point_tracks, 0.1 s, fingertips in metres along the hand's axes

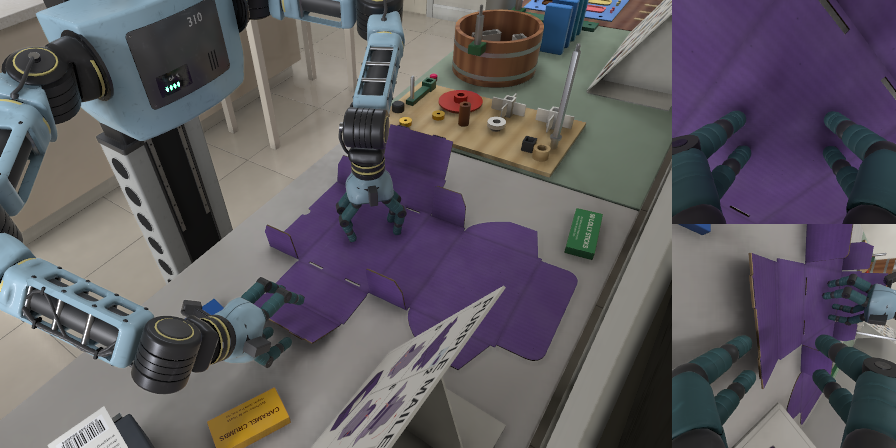R -84 142 773, 51 -4 86, 27 -94 -20, 55, tips 18 -36 131, 19 35 131, -19 36 131, -19 -35 131. L 68 5 981, 8 74 67, 99 -15 4, 68, tips 19 43 131, 19 -41 131, -19 -40 131, -19 47 131. Base. Camera 1486, -8 -73 -67
0: (226.1, 333.5, 0.669)
1: (274.3, 337.9, 0.780)
2: (286.7, 293.6, 0.765)
3 thumb: (0.018, -0.036, 0.131)
4 index: (0.019, 0.035, 0.131)
5 middle: (-0.019, 0.036, 0.131)
6 ring: (-0.019, -0.035, 0.131)
10: (367.7, 176.0, 0.900)
11: (392.5, 221.9, 0.983)
12: (347.9, 228.8, 0.979)
13 thumb: (0.019, 0.043, 0.131)
14 index: (0.019, -0.041, 0.131)
15 middle: (-0.019, -0.040, 0.131)
16 ring: (-0.019, 0.047, 0.131)
base: (0.000, 0.000, 0.000)

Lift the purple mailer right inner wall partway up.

0: (233.0, 341.9, 0.688)
1: (278.9, 345.7, 0.799)
2: (291.4, 302.3, 0.784)
3 thumb: (0.019, -0.036, 0.131)
4 index: (0.019, 0.036, 0.131)
6 ring: (-0.019, -0.036, 0.131)
10: (367.6, 180.7, 0.908)
11: (394.4, 225.4, 0.991)
12: (345.6, 233.1, 0.987)
13 thumb: (0.019, 0.047, 0.131)
14 index: (0.019, -0.046, 0.131)
15 middle: (-0.019, -0.046, 0.131)
